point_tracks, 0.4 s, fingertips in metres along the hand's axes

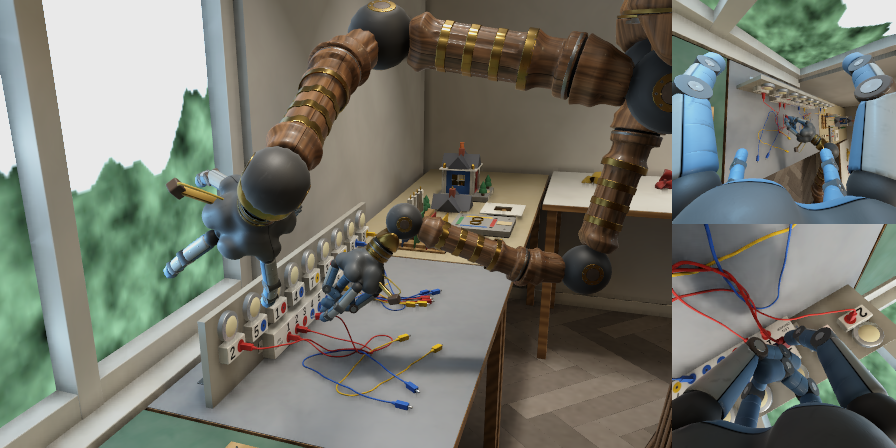R -23 207 1465, -62 75 21, -78 -59 -20, 0, tips 0 18 151, 14 0 178, 0 -24 110, -13 0 177. L -161 24 1005, -32 27 91, -49 -87 8, 195, tips 0 110 179, 110 0 179, 0 -110 179, -110 0 179. Base. Camera 747, -3 -96 -29
0: (357.5, 273.7, 1.440)
1: (328.3, 314.1, 1.467)
2: (321.6, 309.3, 1.463)
3 thumb: (0.000, 0.018, 0.151)
4 index: (0.014, 0.000, 0.178)
5 middle: (0.000, -0.024, 0.110)
6 ring: (-0.013, 0.000, 0.177)
10: (248.6, 217.6, 0.896)
11: (202.1, 180.3, 1.014)
12: (266.7, 297.4, 0.996)
13 thumb: (0.000, 0.110, 0.179)
14 index: (0.110, 0.000, 0.179)
15 middle: (0.000, -0.110, 0.179)
16 ring: (-0.110, 0.000, 0.179)
base: (0.000, 0.000, 0.000)

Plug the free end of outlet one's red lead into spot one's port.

0: (344.5, 271.3, 1.454)
1: (318.0, 306.8, 1.505)
2: (311.8, 301.1, 1.507)
3 thumb: (0.000, 0.022, 0.147)
4 index: (-0.004, 0.000, 0.167)
5 middle: (0.000, -0.026, 0.114)
6 ring: (0.005, 0.001, 0.166)
10: (248.6, 217.7, 0.896)
11: (202.0, 180.3, 1.014)
12: (266.7, 297.5, 0.996)
